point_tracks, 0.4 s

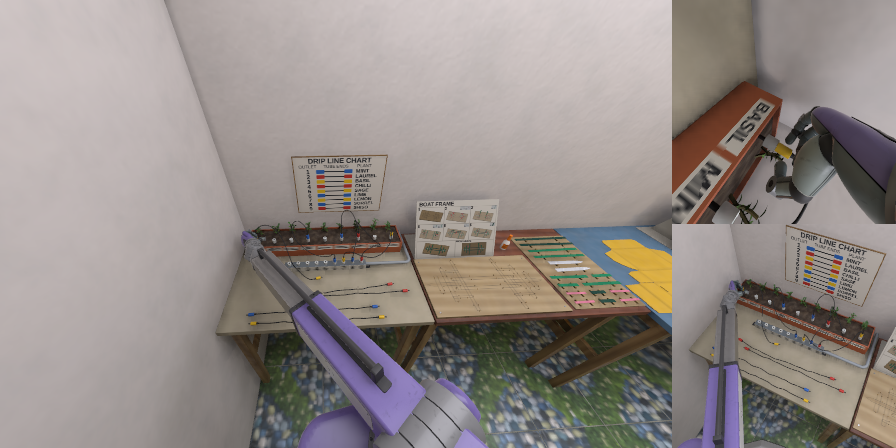R -396 66 1134, 24 -29 93, -97 -5 23, 12, tips 17 26 104, 17 70 106, 6 36 86, -9 32 78, -18 32 69. Base. Camera 893, 0 -76 -65
0: (242.1, 245.1, 1.023)
1: (259.6, 236.2, 1.131)
2: (254.0, 235.8, 1.138)
3: (0.017, 0.026, 0.104)
4: (0.017, 0.070, 0.106)
5: (0.006, 0.036, 0.086)
6: (-0.009, 0.032, 0.078)
7: (-0.018, 0.032, 0.069)
base: (0.000, 0.000, 0.000)

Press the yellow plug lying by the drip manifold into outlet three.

0: (236.2, 241.2, 0.975)
1: (256.1, 233.4, 1.081)
2: (251.4, 232.6, 1.088)
3: (0.017, 0.030, 0.103)
4: (0.018, 0.064, 0.104)
5: (0.006, 0.035, 0.085)
6: (-0.009, 0.031, 0.076)
